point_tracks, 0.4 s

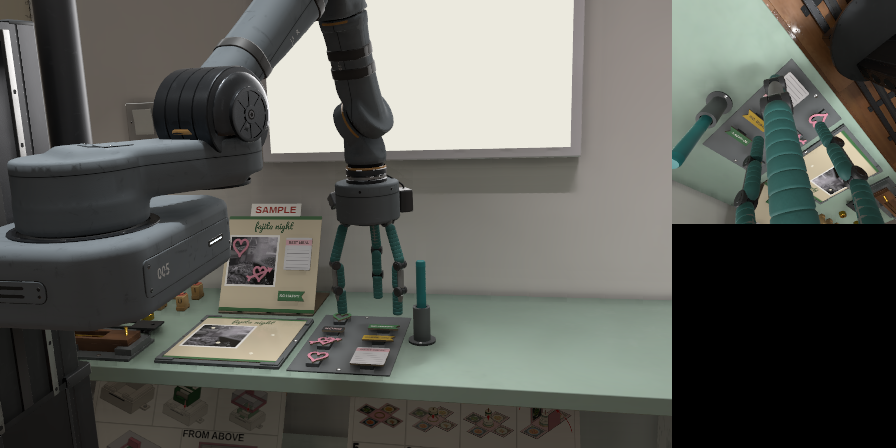R 59 126 1141, 6 98 21, -23 22 -95, 87. Base. Camera 463, -5 -98 -21
0: (368.0, 228.9, 1.116)
1: (377.2, 290.7, 1.192)
2: (365.5, 312.3, 1.090)
base: (0.000, 0.000, 0.000)

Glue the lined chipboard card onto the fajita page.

0: (369.3, 261.5, 1.127)
1: (377.9, 320.6, 1.204)
2: (366.6, 344.7, 1.102)
